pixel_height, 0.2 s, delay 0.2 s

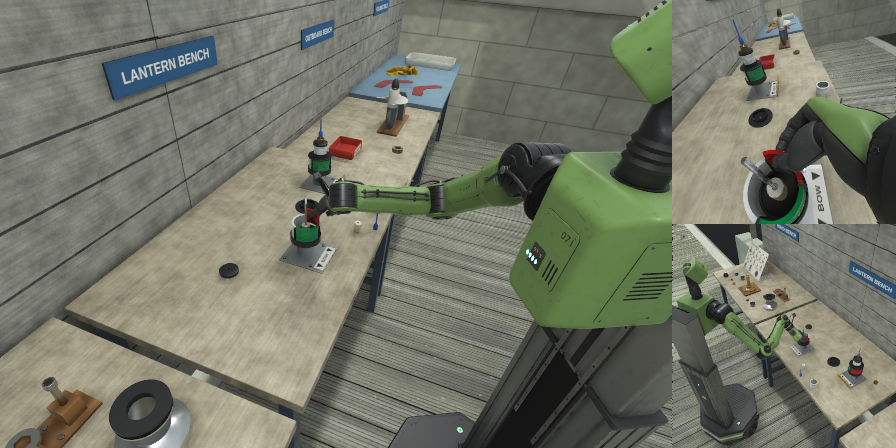R -23 641 927, -60 74 29, 56 13 82, 2, tips 14 27 126, 20 43 118, 6 44 115, -10 38 59. Base. Camera 778, 3 59 80, 100 -5 0

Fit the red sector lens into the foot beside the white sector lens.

R316213127499499500498t500506499i500500500m499497498r500500500 B500500500
